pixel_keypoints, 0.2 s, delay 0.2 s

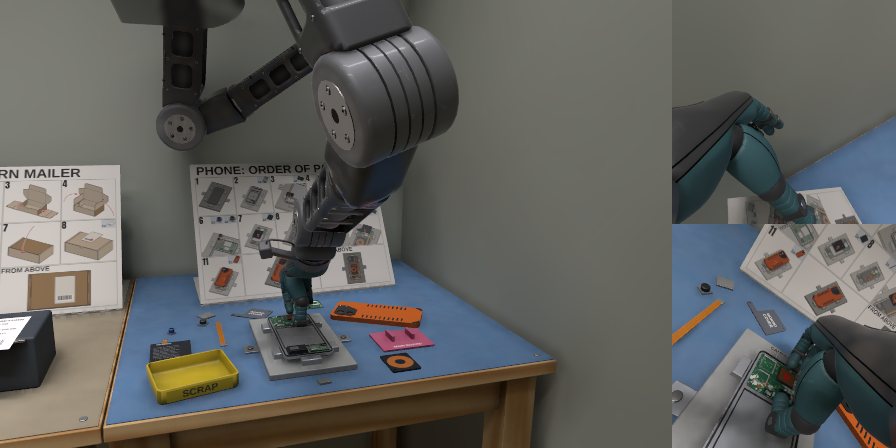R -73 169 915, -1 98 21, -30 -20 93, 20, tips 17 22 106, 17 71 108, 7 44 74, -10 40 66. L 99 -181 1092, -1 98 20, -95 5 -30, 96, tips 15 12 123, 21 -106 124, 4 -106 125, -13 -107 122. Base. Camera 368, 1 -98 -20

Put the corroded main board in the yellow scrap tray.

R457547500459650508456642492t500508498i501492497m500500498r500500498 L548279500 B500500500
